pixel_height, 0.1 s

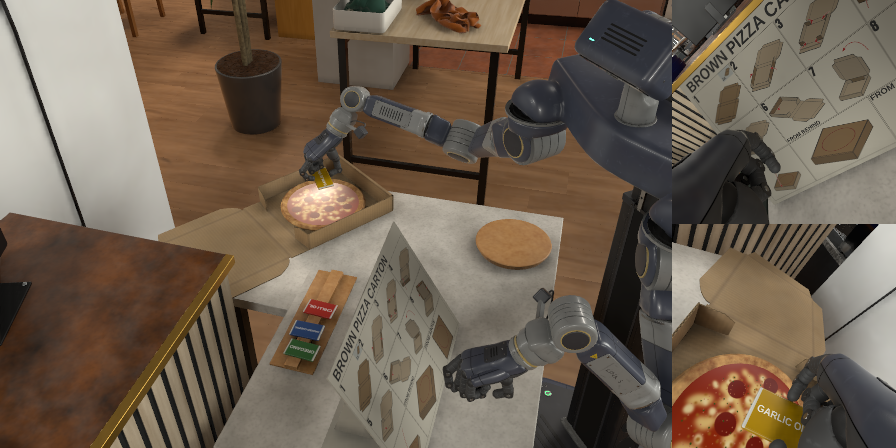R -93 1031 1510, 0 100 -1, -94 0 -35, 25, tips 16 19 107, 17 74 107, 6 45 63, -10 42 56, -22 41 51. L 192 975 744, -10 99 -3, 98 9 -16, 38, tips 15 -10 113, 15 -83 114, 6 -44 74, -10 -40 66, -21 -39 59. Base. Camera 1121, -3 62 79, 100 5 0

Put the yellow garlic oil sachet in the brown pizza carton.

R320171080501513501485t500506499i501493498m500500500r500500500l500500500 L474392146500500500499t500499499i500500500m500500500r500500500l500500500
